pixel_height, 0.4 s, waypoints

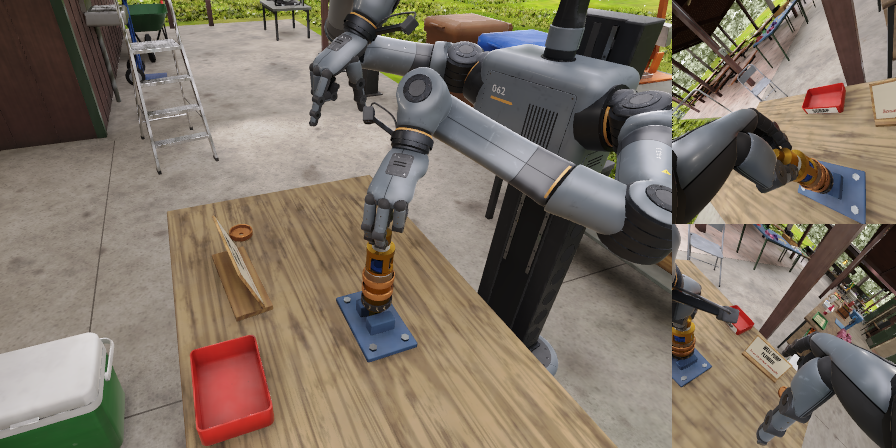R 3 286 775, 0 100 0, -84 0 -54, 71, tips 17 -13 122, 29 105 124, 6 44 75, -13 40 67. L 77 406 550, 0 100 0, 43 0 90, 21, tips 19 -29 123, 25 -65 124, 6 -66 124, -13 -42 58. Base. Camera 625, 0 58 82, 100 -1 0

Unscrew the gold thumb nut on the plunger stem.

R336110339500500500499t500500500i500500500m500499500r500500500 L380231218501413500500t500501500i500499500m500501500r500500501 B500500500
